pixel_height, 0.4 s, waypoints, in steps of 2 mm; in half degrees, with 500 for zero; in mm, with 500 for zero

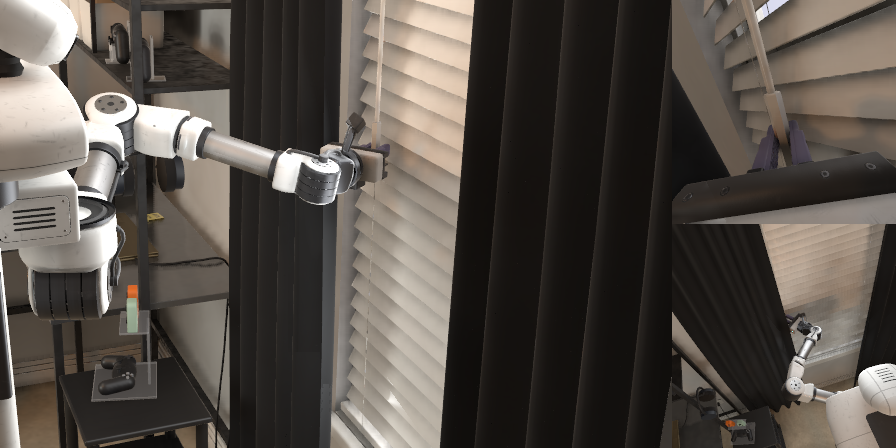R 95 496 1765, 47 0 88, 88 0 -47, 16. Camera 1742, 1 34 94, 100 -4 0

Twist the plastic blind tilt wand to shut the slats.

R377148623500481500493
